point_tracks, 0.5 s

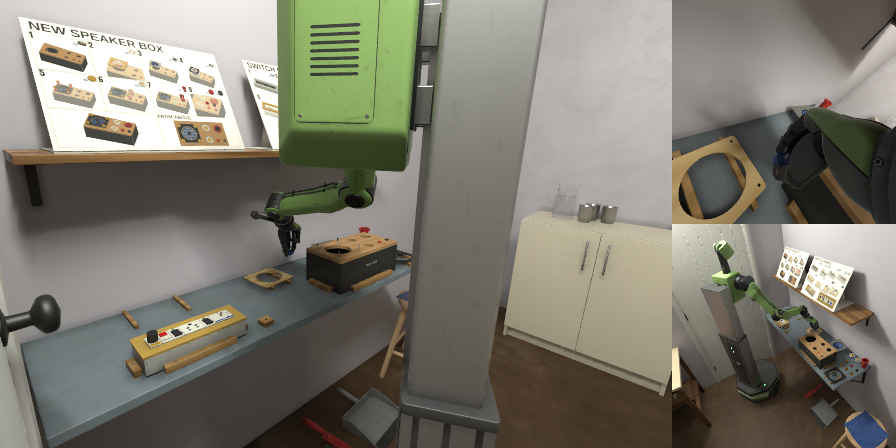R -168 95 1218, 0 95 32, 24 -31 92, 17, tips 15 30 123, 23 62 125, 6 63 125, -10 43 56. Base. Camera 1271, 3 -97 -25
0: (285.9, 217.7, 1.179)
1: (285.5, 252.0, 1.201)
2: (289.3, 248.0, 1.235)
3: (0.015, 0.030, 0.123)
4: (0.023, 0.062, 0.125)
5: (0.006, 0.063, 0.125)
6: (-0.010, 0.043, 0.056)
base: (0.000, 0.000, 0.000)

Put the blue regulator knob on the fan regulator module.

0: (280.4, 222.0, 1.114)
1: (282.2, 257.2, 1.142)
2: (282.4, 254.6, 1.163)
3: (0.016, 0.055, 0.114)
4: (0.021, 0.049, 0.121)
5: (0.006, 0.050, 0.119)
